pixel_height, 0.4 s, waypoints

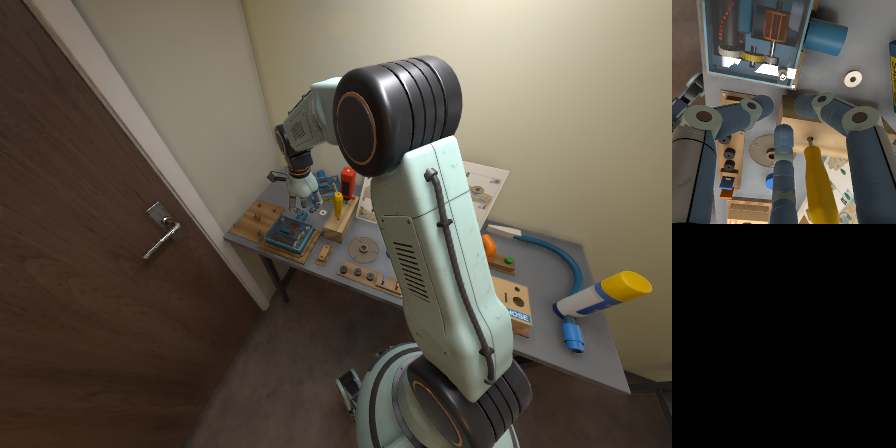R -99 538 498, 0 100 1, 66 -1 76, 21, tips 0 -19 147, 16 9 147, -16 9 146. Base. Camera 690, 0 78 63, 100 0 0

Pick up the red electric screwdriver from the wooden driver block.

R309189222500472499526t500482500i516509500m485509500 B500500500
